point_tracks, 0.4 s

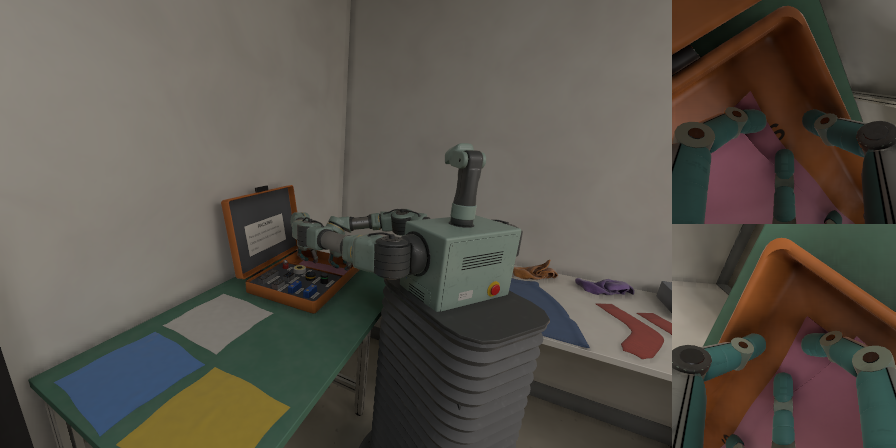R 32 193 1454, 13 78 61, -39 61 -69, 35, tips 0 -26 146, 22 12 146, -22 12 147. L -120 167 1522, 17 76 63, 42 -63 65, 36, tips 0 26 147, 22 -13 146, -23 -13 146. Base. Camera 622, 4 -96 -28
0: (338.5, 245.2, 1.381)
1: (343.8, 259.8, 1.473)
2: (339.5, 268.0, 1.435)
3: (0.000, -0.026, 0.146)
4: (0.022, 0.012, 0.146)
5: (-0.022, 0.012, 0.147)
10: (305.3, 239.2, 1.446)
11: (313.4, 252.8, 1.540)
12: (308.1, 260.8, 1.504)
13: (0.000, 0.026, 0.147)
14: (0.022, -0.013, 0.146)
15: (-0.023, -0.013, 0.146)
base: (0.000, 0.000, 0.000)

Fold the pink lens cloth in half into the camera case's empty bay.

0: (338.5, 245.3, 1.383)
1: (343.3, 260.8, 1.472)
2: (339.7, 267.5, 1.439)
3: (0.000, -0.021, 0.146)
4: (0.018, 0.011, 0.146)
5: (-0.018, 0.011, 0.147)
10: (306.0, 239.6, 1.445)
11: (313.6, 253.9, 1.536)
12: (309.2, 260.5, 1.506)
13: (0.000, 0.021, 0.147)
14: (0.018, -0.011, 0.146)
15: (-0.019, -0.011, 0.146)
